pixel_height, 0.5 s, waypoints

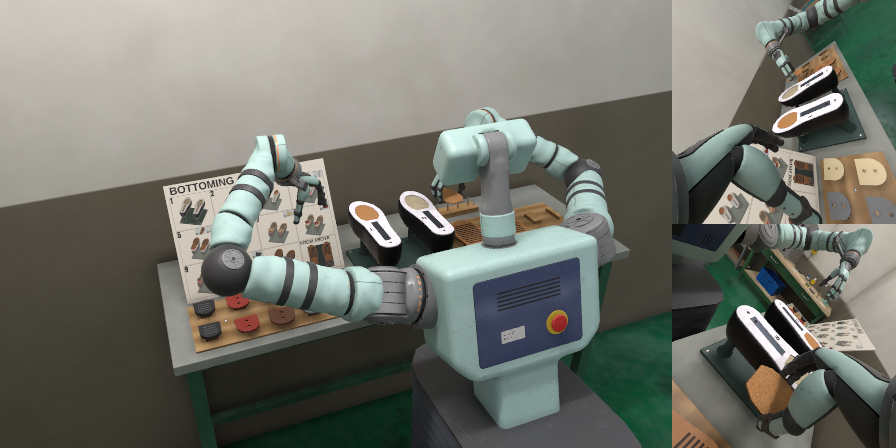R 276 745 1395, 1 100 0, -92 1 -39, 49, tips 13 8 104, 18 70 106, 3 69 105. L -84 664 1185, 0 100 0, -58 0 -82, 81, tips 13 10 103, 18 -89 104, 3 -90 105. Base. Camera 913, -2 51 86, 100 4 0

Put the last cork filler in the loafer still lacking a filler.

R416195167501507501486t500512499i500492499m500497499 L309210249500500500500t500500500i500500500m500500500 B500500500
